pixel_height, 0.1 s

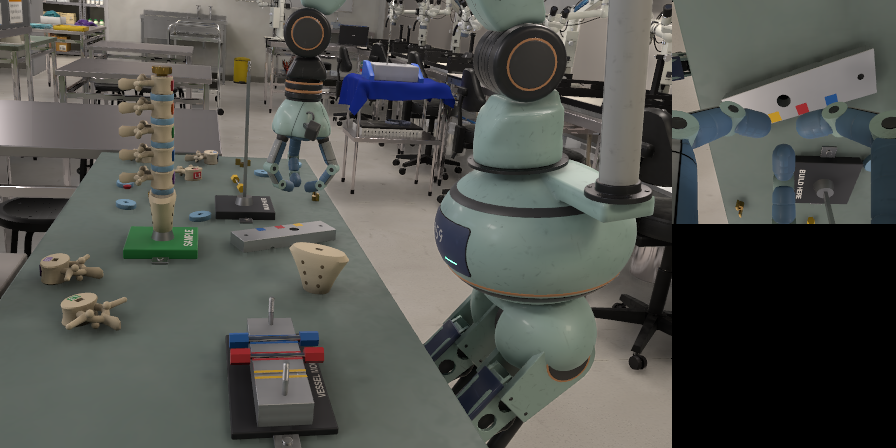R -42 284 1049, 0 100 0, -96 0 29, 22, tips 0 -19 133, 16 9 132, -16 9 132. Base. Camera 378, 2 31 95, 100 -8 0

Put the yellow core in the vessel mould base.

R299180094501483499501t500500500i500500500m500500500 B500500500
